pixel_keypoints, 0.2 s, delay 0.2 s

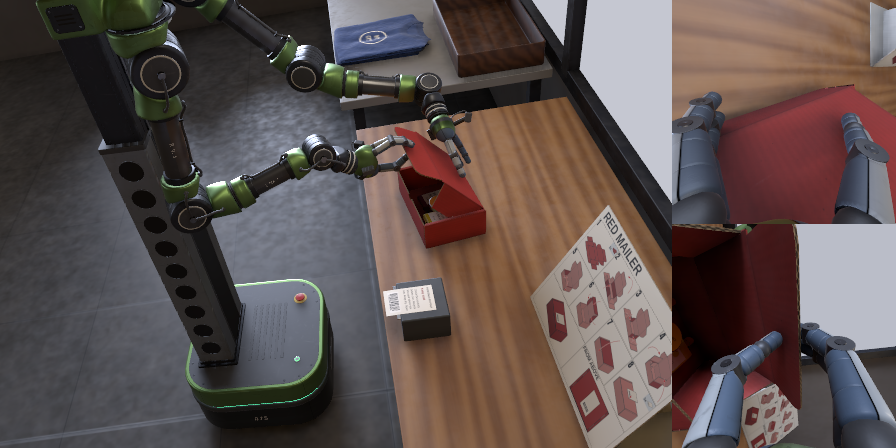R 185 -190 1673, 96 -28 2, -20 -72 -67, 9, tips 0 -10 146, 12 10 148, -12 20 147. L 347 -158 1787, 48 86 16, -22 30 -93, 126, tips 0 75 145, 12 -74 146, -12 -75 147. Base. Camera 1235, -15 -73 -67

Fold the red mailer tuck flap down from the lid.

R526417507570396500569386503t500524485i500480489m500480492 L604355500623422501625404500t500500500i500500500m500500500 B500500500
